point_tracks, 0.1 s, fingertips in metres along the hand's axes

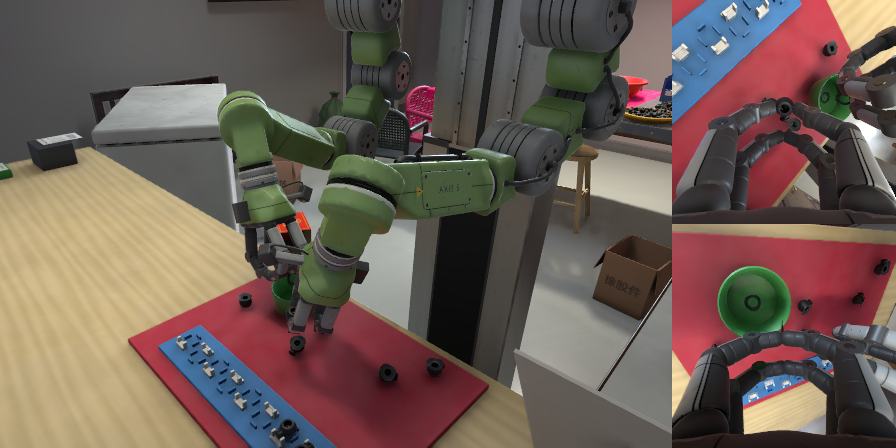R -85 87 753, 22 97 12, 63 -5 -78, 0, tips 18 -7 130, 18 4 131, -18 5 131, -18 -5 130. L -42 130 684, -27 63 72, 3 -75 67, 15, tips 18 16 146, 18 -16 146, -18 -5 143, -18 6 143. Base. Camera 508, 0 -89 -45
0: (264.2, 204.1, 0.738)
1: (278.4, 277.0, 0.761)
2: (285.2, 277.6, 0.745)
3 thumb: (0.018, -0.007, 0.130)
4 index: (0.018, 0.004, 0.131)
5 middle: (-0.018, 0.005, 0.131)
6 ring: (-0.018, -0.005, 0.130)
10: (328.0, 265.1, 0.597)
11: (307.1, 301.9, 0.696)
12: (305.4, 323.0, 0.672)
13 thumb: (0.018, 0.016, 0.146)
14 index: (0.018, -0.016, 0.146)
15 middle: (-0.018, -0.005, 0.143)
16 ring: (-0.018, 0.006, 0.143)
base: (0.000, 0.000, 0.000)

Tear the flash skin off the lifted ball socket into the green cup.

0: (276.4, 214.7, 0.756)
1: (281.6, 285.4, 0.784)
2: (288.6, 287.4, 0.769)
3 thumb: (0.018, 0.002, 0.124)
4 index: (0.018, -0.011, 0.120)
5 middle: (-0.018, -0.009, 0.121)
6 ring: (-0.018, 0.008, 0.122)
10: (310.2, 274.7, 0.564)
11: (293.4, 329.3, 0.646)
12: (295.5, 341.6, 0.632)
13 thumb: (0.018, 0.004, 0.141)
14 index: (0.020, 0.003, 0.139)
15 middle: (-0.018, 0.003, 0.139)
16 ring: (-0.018, -0.003, 0.139)
